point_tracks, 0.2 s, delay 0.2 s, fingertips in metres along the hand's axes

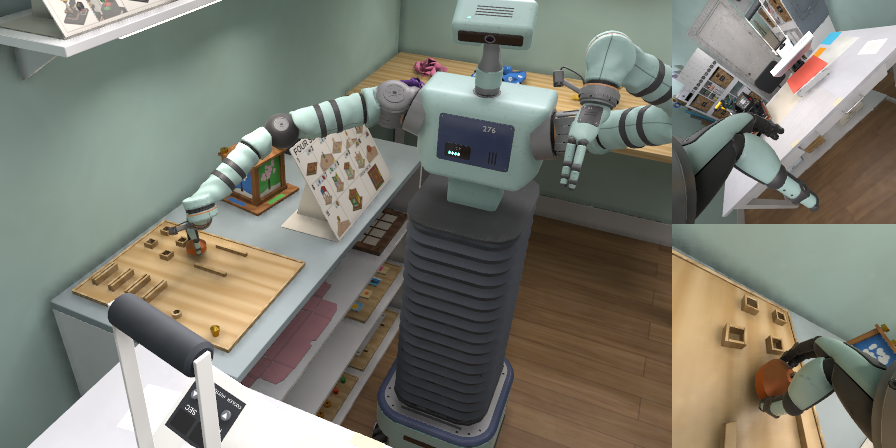R -386 59 1722, 0 83 55, -39 -51 77, 47, tips 13 9 105, 20 68 105, 6 70 105. L 412 -94 1093, 0 83 55, 44 -49 75, 81, tips 13 10 103, 18 -89 104, 3 -90 105. Base. Camera 1036, 0 -83 -55
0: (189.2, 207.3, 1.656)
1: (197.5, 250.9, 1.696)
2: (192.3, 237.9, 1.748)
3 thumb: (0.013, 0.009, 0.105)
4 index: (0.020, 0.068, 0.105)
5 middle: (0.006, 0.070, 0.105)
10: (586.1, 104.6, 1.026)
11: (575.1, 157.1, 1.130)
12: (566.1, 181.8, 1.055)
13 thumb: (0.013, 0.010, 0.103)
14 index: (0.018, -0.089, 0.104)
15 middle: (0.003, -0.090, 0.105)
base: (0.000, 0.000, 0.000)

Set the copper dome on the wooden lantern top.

0: (197.4, 187.9, 1.679)
1: (203.3, 230.2, 1.724)
2: (202.1, 220.1, 1.766)
3 thumb: (0.014, 0.026, 0.103)
4 index: (0.020, 0.062, 0.104)
5 middle: (0.005, 0.059, 0.103)
10: (586.1, 104.5, 1.027)
11: (575.0, 157.1, 1.130)
12: (566.0, 181.7, 1.055)
